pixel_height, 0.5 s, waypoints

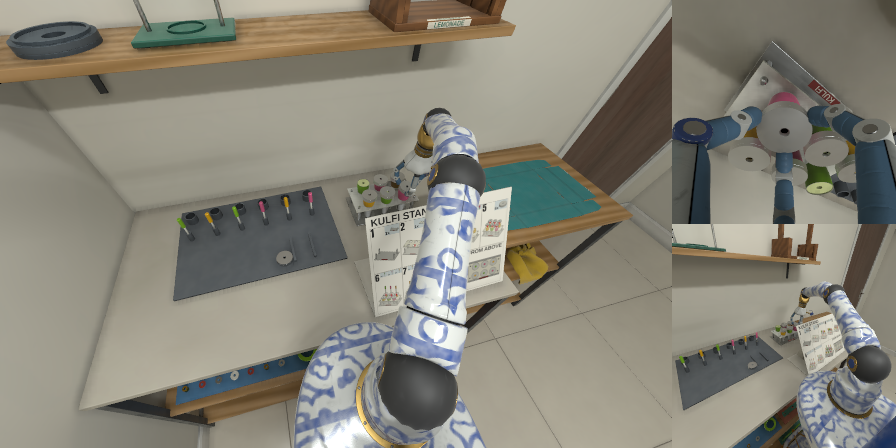R 248 640 705, -11 99 8, -91 -7 -41, 47, tips 0 -32 146, 28 17 147, -27 15 147. Base. Head -14 50. Camera 764, 0 77 64, 100 0 0

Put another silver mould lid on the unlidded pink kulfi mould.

R404185119491500487485t500508497i489492496m510494497 B500500500
